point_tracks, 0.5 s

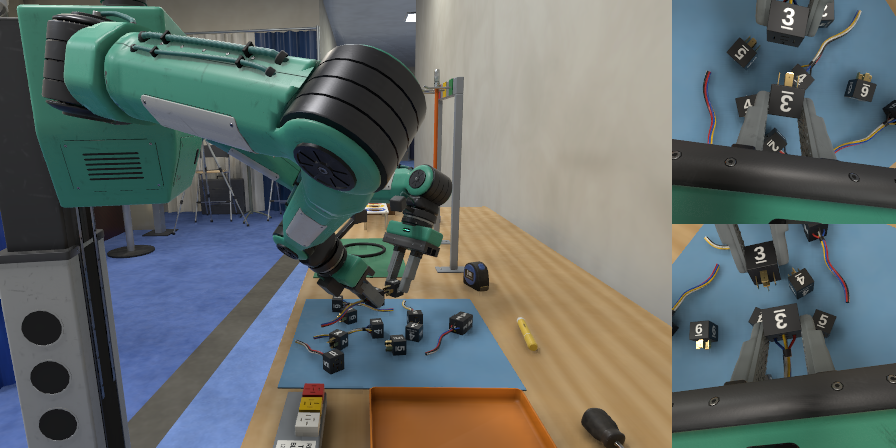R 65 137 850, 58 60 55, 60 14 -79, 29. L 122 119 905, -32 94 -7, -63 -15 76, 27. Base. Camera 415, -2 -98 -21
0: (331.8, 260.6, 0.784)
1: (361.0, 292.7, 0.869)
2: (378.4, 299.6, 0.830)
10: (415.0, 226.0, 0.914)
11: (388.0, 280.0, 0.923)
12: (405.2, 286.0, 0.887)
base: (0.000, 0.000, 0.000)

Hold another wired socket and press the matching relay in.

0: (336.2, 258.5, 0.799)
1: (368.2, 292.0, 0.874)
2: (375.4, 294.7, 0.859)
10: (415.4, 226.1, 0.914)
11: (393.1, 281.7, 0.913)
12: (400.5, 284.3, 0.898)
